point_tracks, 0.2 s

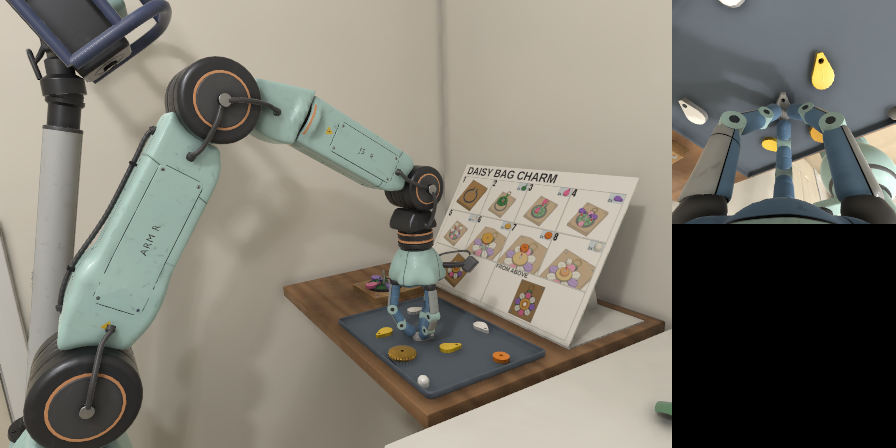R 148 184 811, 8 97 21, -60 22 -77, 10, tips 0 -13 147, 11 6 147, -13 7 147. Base. Camera 390, -7 -97 -22
0: (415.6, 262.0, 0.785)
1: (422.4, 323.6, 0.822)
2: (414.5, 330.4, 0.799)
3: (0.000, -0.013, 0.147)
4: (0.011, 0.006, 0.147)
5: (-0.013, 0.007, 0.147)
base: (0.000, 0.000, 0.000)

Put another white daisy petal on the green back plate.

0: (415.7, 262.2, 0.785)
1: (421.1, 324.9, 0.819)
2: (415.9, 329.3, 0.803)
3: (0.000, -0.007, 0.144)
4: (0.003, 0.002, 0.143)
5: (-0.006, 0.003, 0.143)
